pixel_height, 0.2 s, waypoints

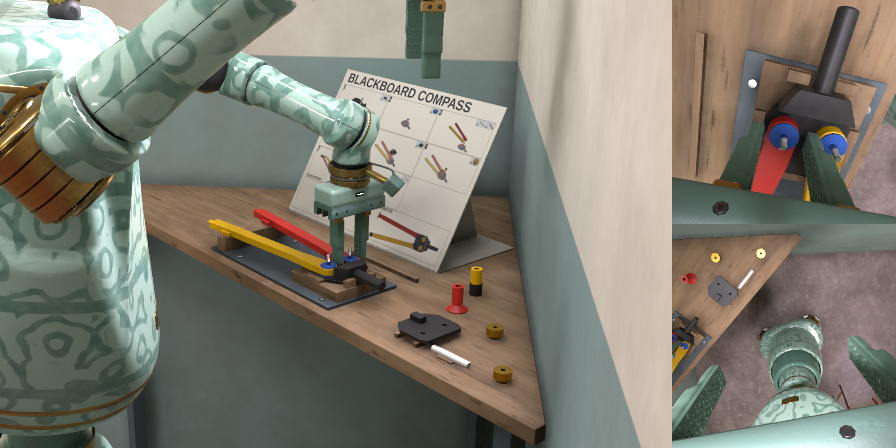R 100 217 1172, 0 100 0, 8 0 -100, 110. L 24 605 1547, 0 100 1, -78 0 -63, 36. Base. Camera 662, 0 34 94, 100 0 0

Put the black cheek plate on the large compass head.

R421057444500500500500 L349244069500500500500 B500500500
